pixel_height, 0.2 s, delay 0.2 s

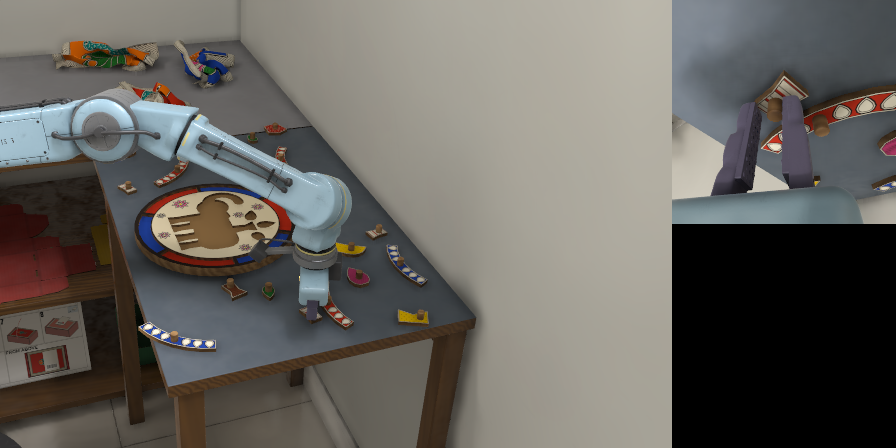R 10 806 1045, 0 100 1, -1 -1 100, 18. Base. Camera 831, 3 53 85, 100 -6 0

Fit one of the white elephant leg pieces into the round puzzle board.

R311302024500500500482
